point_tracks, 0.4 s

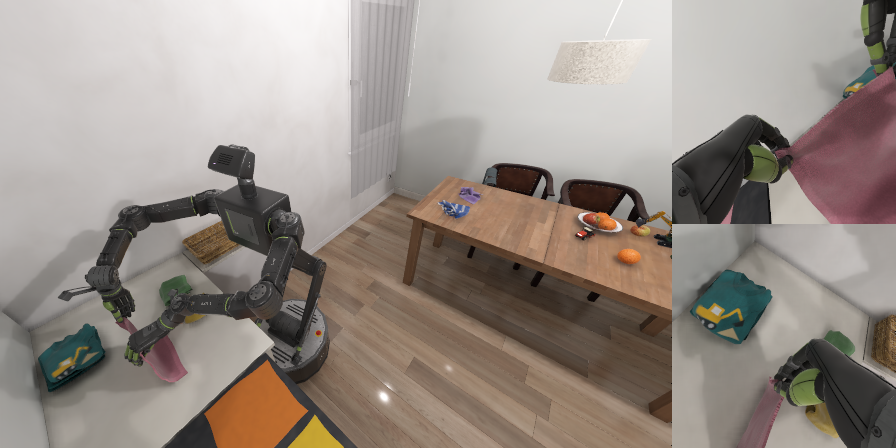R -817 358 956, 21 95 24, -67 -4 74, 0, tips 16 41 124, 21 53 126, 3 49 126, -12 47 121, -28 49 109. L -644 434 840, -30 89 33, 74 0 68, 0, tips 17 -44 122, 22 -58 125, 4 -56 124, -12 -53 122, -28 -55 110. Base. Camera 1774, -4 -81 -58
0: (105.9, 289.5, 0.927)
1: (119.3, 318.5, 0.948)
2: (119.1, 316.8, 0.963)
3: (0.016, 0.041, 0.124)
4: (0.021, 0.053, 0.126)
5: (0.003, 0.049, 0.126)
6: (-0.012, 0.047, 0.121)
7: (-0.028, 0.049, 0.109)
10: (143.3, 326.3, 0.800)
11: (145.1, 352.6, 0.847)
12: (137.5, 354.7, 0.833)
13: (0.017, -0.044, 0.122)
14: (0.022, -0.058, 0.125)
15: (0.004, -0.056, 0.124)
16: (-0.012, -0.053, 0.122)
17: (-0.028, -0.055, 0.110)
base: (0.000, 0.000, 0.000)

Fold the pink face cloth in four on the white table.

0: (100.6, 300.4, 0.927)
1: (114.0, 329.2, 0.948)
2: (113.8, 327.3, 0.963)
3: (0.017, 0.062, 0.115)
4: (0.020, 0.039, 0.120)
5: (0.004, 0.042, 0.122)
7: (-0.028, 0.050, 0.109)
10: (137.0, 339.2, 0.799)
11: (139.0, 364.9, 0.845)
12: (131.4, 367.2, 0.832)
13: (0.017, -0.059, 0.116)
14: (0.021, -0.047, 0.121)
15: (0.005, -0.053, 0.123)
